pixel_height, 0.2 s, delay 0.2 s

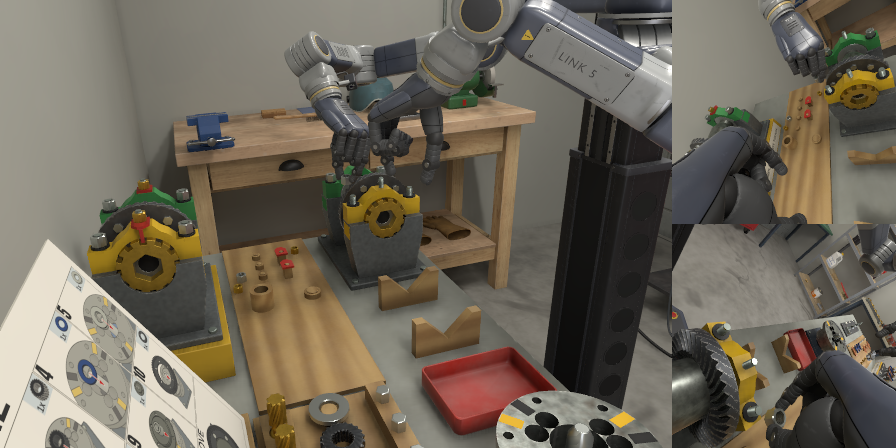R 7 297 936, -15 98 -15, 75 1 -66, 7, tips 15 30 124, 16 59 126, 7 45 63, -10 42 56, -22 42 51. L 88 216 688, 0 100 0, 73 0 -69, 27, tips 15 -17 124, 15 -76 125, 6 -43 74, -10 -40 66, -22 -39 60. Base. Camera 505, -2 39 92, 100 5 0

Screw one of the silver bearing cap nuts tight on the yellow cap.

R352182192500500499493t500512497i502488496m500500500r500500500l501500500 L406169289500500500499t500500500m500500500r501500500l500500500 B500500500
